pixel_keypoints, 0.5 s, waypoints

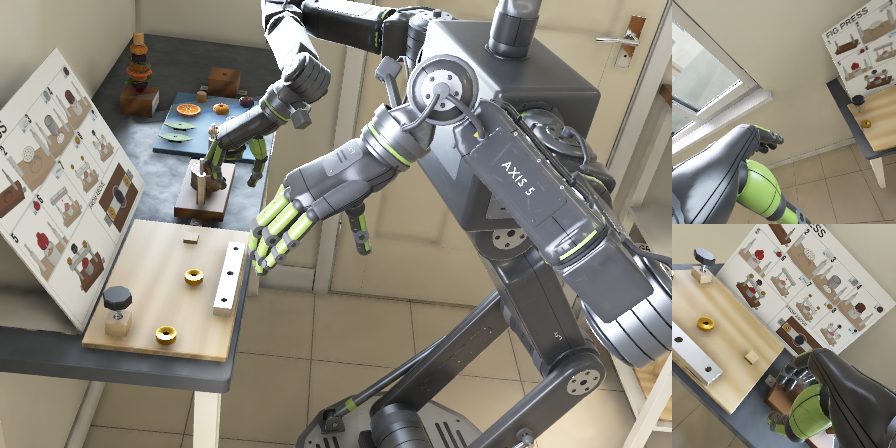R -175 -78 1338, -13 82 56, -98 -1 -21, 36, tips 15 21 124, 24 72 125, 7 73 125, -10 40 66, -21 39 59. L -25 26 817, -13 82 56, 96 -5 28, 96, tips 15 12 123, 21 -106 124, 4 -106 125, -13 -107 122, -28 -104 102. Base. Camera 806, 13 -82 -56

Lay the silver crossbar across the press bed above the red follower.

R403421434417514436380510438t500499500i500501500r500500500l500500500 L489390500526530500423540500 B500500500
